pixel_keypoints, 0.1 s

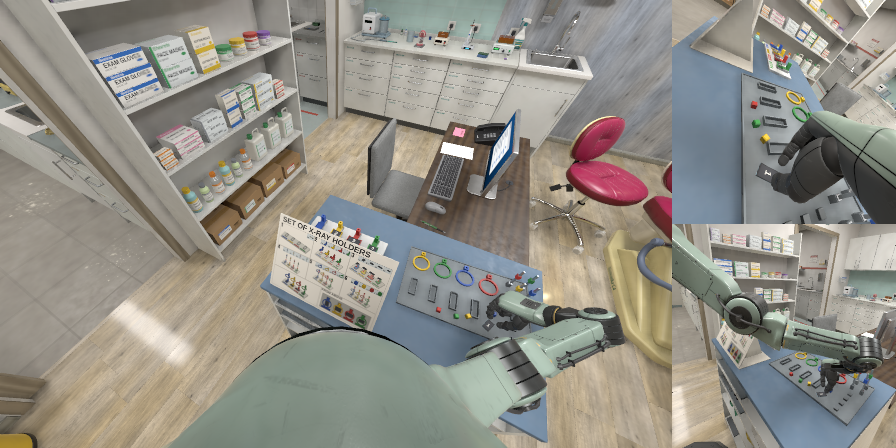R 536 321 800, -3 66 75, -52 -66 55, 5, tips 19 39 148, 21 73 150, 8 52 89, -13 48 80. Base. Camera 871, 0 -64 -77

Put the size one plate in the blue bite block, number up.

R677623510660650505651637512t500499501i500500500m500500500r500500500 B500500500
